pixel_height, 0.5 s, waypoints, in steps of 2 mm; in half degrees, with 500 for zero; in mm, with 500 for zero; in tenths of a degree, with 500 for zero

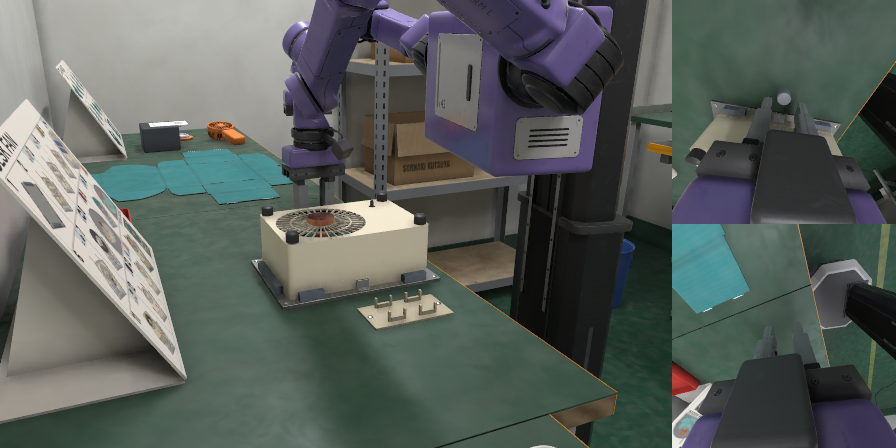R -60 245 1211, 0 100 0, 98 0 20, 26. L -40 309 945, 0 100 0, 92 0 39, 34. Base. Camera 1163, 0 32 95, 100 1 0

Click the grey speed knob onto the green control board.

R308147459 L314236408500501500500 B500500500
